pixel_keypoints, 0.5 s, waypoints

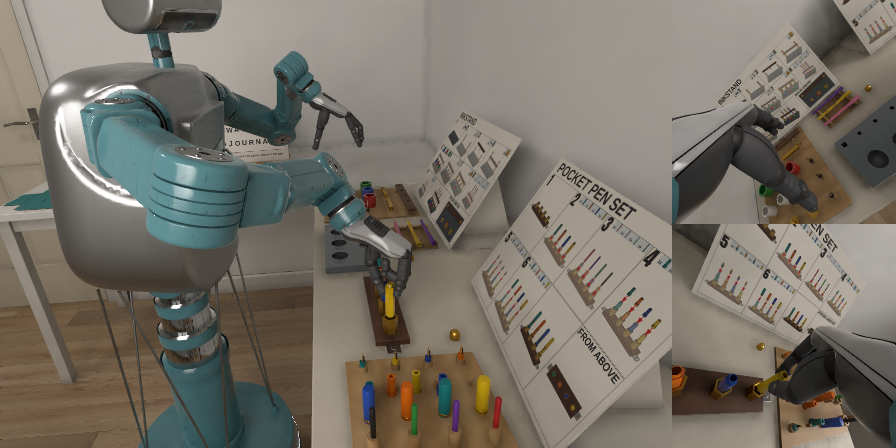R 93 111 735, 10 92 38, 88 10 -46, 3, tips 15 33 124, 16 57 126, 7 45 63. L 4 -215 1159, 7 91 40, -100 7 0, 96, tips 15 12 123, 21 -106 124, 4 -106 125. Base. Camera 492, -7 -91 -40

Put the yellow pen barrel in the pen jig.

R549504503548599501559601505t501508498i501492498m500500500 L497311500 B500500500
